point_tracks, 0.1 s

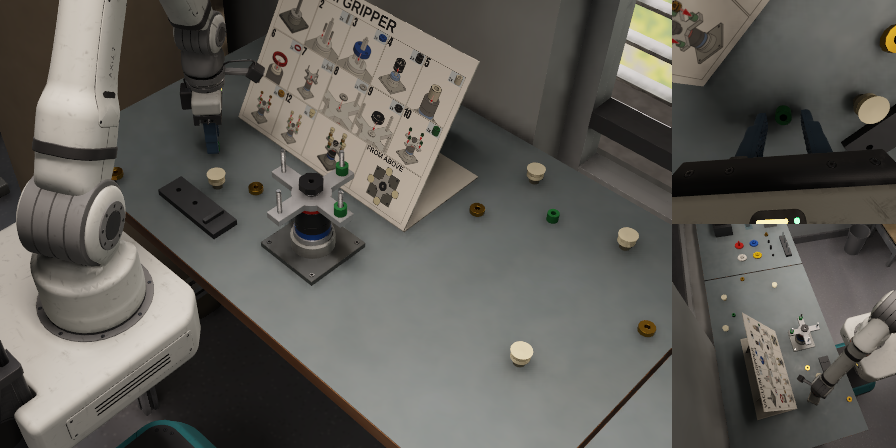R -220 -153 1617, 0 71 70, 8 70 -71, 38. Base. Camera 1068, 0 -70 -71
0: (205.1, 82.2, 1.532)
1: (212.1, 127.1, 1.637)
2: (211.5, 147.9, 1.596)
base: (0.000, 0.000, 0.000)

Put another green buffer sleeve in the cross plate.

0: (205.8, 87.7, 1.541)
1: (212.8, 131.9, 1.646)
2: (212.2, 152.7, 1.605)
